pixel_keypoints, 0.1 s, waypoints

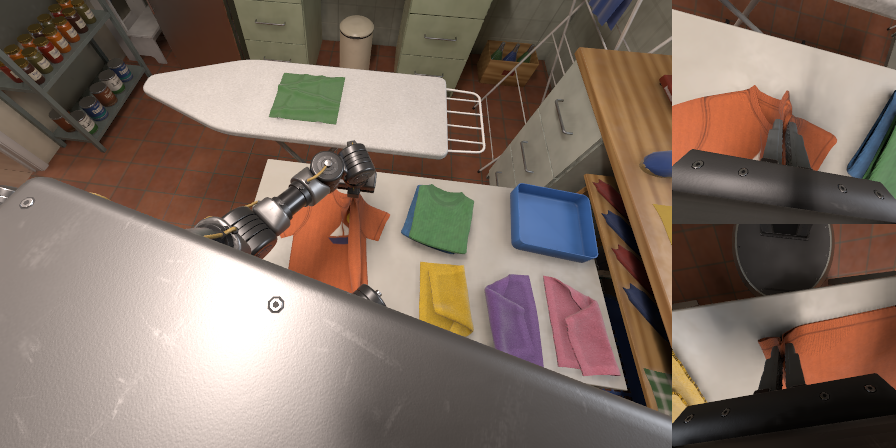R 54 249 770, 0 39 92, -100 -5 3, 6. L 56 -100 885, 4 19 98, 99 13 -7, 7. Base. Camera 1620, 0 -44 -90

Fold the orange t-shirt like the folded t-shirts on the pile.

R521631488524640489511638490 L518429499523450499511448499 B500500500
